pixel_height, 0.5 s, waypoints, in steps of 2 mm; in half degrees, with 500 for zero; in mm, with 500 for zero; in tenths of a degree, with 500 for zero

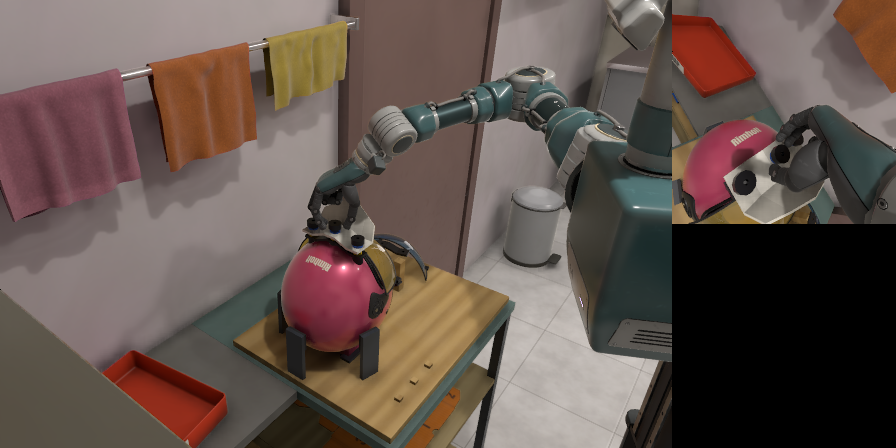R -2 542 954, 0 100 0, -99 0 16, 32, tips 15 23 124, 24 70 126, 7 70 125, -10 40 66, -22 39 60. Base. Camera 1639, 0 50 87, 100 0 0

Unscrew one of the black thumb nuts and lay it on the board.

R333222548499620500499t500500500i500500500m500500500r500500500l501500499 B500500500
